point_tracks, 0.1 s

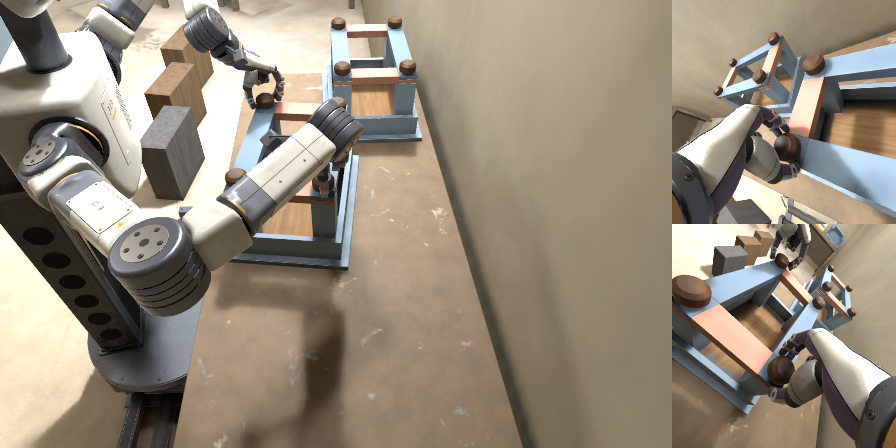R -26 -86 907, 0 69 73, -8 -72 69, 53, tips 15 13 125, 24 80 125, 6 81 125, -10 40 66, -21 39 60. L -177 -310 1117, 1 68 73, -79 45 -41, 52, tips 15 -13 124, 24 -81 126, 6 -80 126, -10 -40 66, -22 -39 60. Camera 821, -1 -68 -73
0: (320.5, 130.8, 0.820)
1: (323.3, 192.7, 0.882)
2: (321.0, 169.0, 0.932)
3: (0.015, 0.013, 0.125)
4: (0.024, 0.080, 0.125)
5: (0.006, 0.081, 0.125)
6: (-0.010, 0.040, 0.066)
7: (-0.021, 0.039, 0.060)
10: (257.3, 51.8, 1.030)
11: (251.4, 103.3, 1.103)
12: (276.2, 93.4, 1.132)
13: (0.015, -0.013, 0.124)
14: (0.024, -0.081, 0.126)
15: (0.006, -0.080, 0.126)
16: (-0.010, -0.040, 0.066)
17: (-0.022, -0.039, 0.060)

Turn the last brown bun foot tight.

0: (320.6, 130.4, 0.821)
1: (331.6, 190.6, 0.886)
2: (313.5, 170.4, 0.929)
6: (-0.010, 0.040, 0.065)
7: (-0.021, 0.039, 0.059)
10: (257.6, 52.0, 1.031)
11: (256.3, 105.6, 1.096)
12: (271.7, 91.4, 1.140)
13: (0.015, -0.014, 0.124)
15: (0.006, -0.081, 0.126)
17: (-0.021, -0.039, 0.060)
